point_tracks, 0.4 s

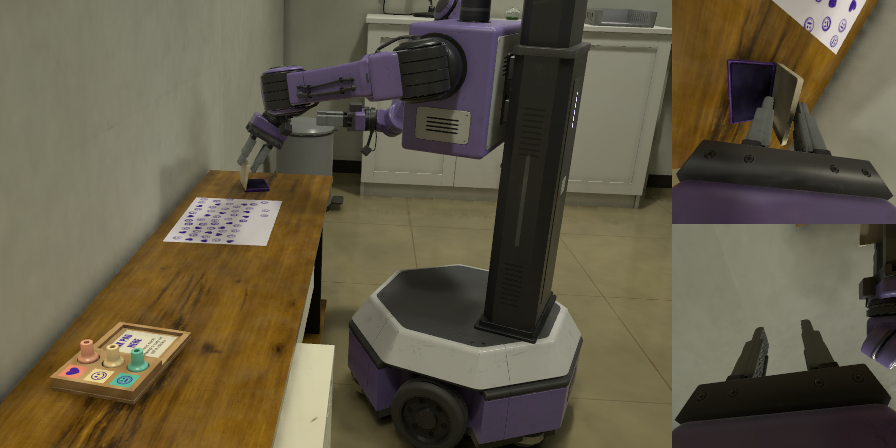R -42 -297 1886, -100 -3 -1, 0 34 -94, 44. L -224 -154 1708, -52 84 16, -81 -44 -38, 28. Base. Camera 502, 3 -94 -34
0: (362.7, 118.8, 1.888)
1: (320.2, 115.2, 1.916)
2: (319.7, 119.6, 1.857)
10: (271.1, 121.9, 1.689)
11: (238.8, 158.0, 1.699)
12: (255.3, 167.0, 1.718)
base: (0.000, 0.000, 0.000)

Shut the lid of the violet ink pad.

0: (362.6, 118.8, 1.888)
1: (320.2, 115.3, 1.916)
2: (319.7, 119.6, 1.857)
10: (277.9, 124.9, 1.696)
11: (254.4, 166.6, 1.716)
12: (272.1, 171.6, 1.733)
